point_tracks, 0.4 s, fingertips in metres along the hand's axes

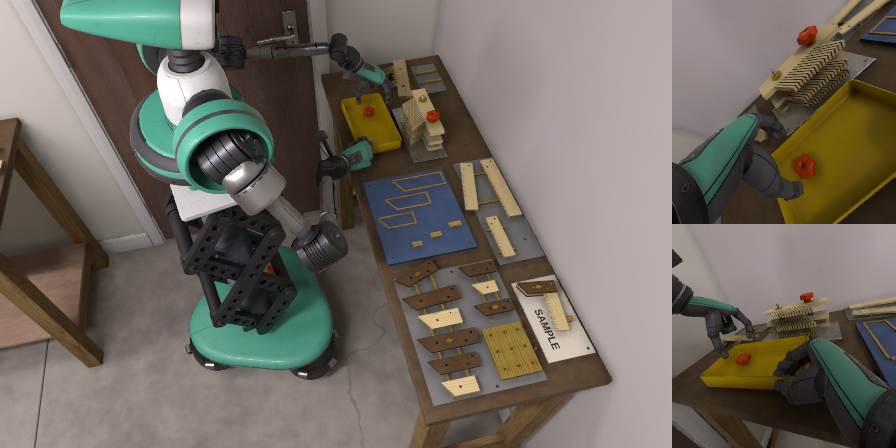R 69 -248 1601, 1 -37 93, 96 -26 -11, 0, tips 15 40 124, 24 53 125, 6 51 125, -10 43 56, -22 42 51. L 120 -398 1671, 4 59 81, -100 8 -1, 76, tips 15 -2 124, 23 -92 126, 7 -92 125, -10 -40 66, -22 -39 60. Base. Camera 2033, -4 -59 -81
0: (358.6, 151.6, 1.490)
1: (354.2, 143.1, 1.602)
2: (360.5, 141.3, 1.600)
3 thumb: (0.015, 0.040, 0.124)
4 index: (0.024, 0.053, 0.125)
5 middle: (0.006, 0.051, 0.125)
6 ring: (-0.010, 0.043, 0.056)
7 little: (-0.022, 0.042, 0.051)
10: (373.2, 68.0, 1.574)
11: (357.6, 100.1, 1.670)
12: (387.3, 97.8, 1.671)
13 thumb: (0.015, -0.002, 0.124)
14 index: (0.023, -0.092, 0.126)
15 middle: (0.007, -0.092, 0.125)
16 ring: (-0.010, -0.040, 0.066)
17 little: (-0.022, -0.039, 0.060)
base: (0.000, 0.000, 0.000)

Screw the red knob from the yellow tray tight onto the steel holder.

0: (358.6, 151.7, 1.490)
1: (354.2, 143.1, 1.602)
2: (360.5, 141.3, 1.600)
3 thumb: (0.021, 0.072, 0.108)
4 index: (0.018, 0.032, 0.113)
5 middle: (0.004, 0.031, 0.111)
7 little: (-0.021, 0.042, 0.051)
10: (367.3, 71.3, 1.575)
11: (352.0, 102.2, 1.675)
12: (382.0, 102.0, 1.669)
13 thumb: (0.015, -0.001, 0.124)
14 index: (0.023, -0.093, 0.126)
15 middle: (0.007, -0.093, 0.125)
16 ring: (-0.010, -0.040, 0.067)
17 little: (-0.021, -0.039, 0.060)
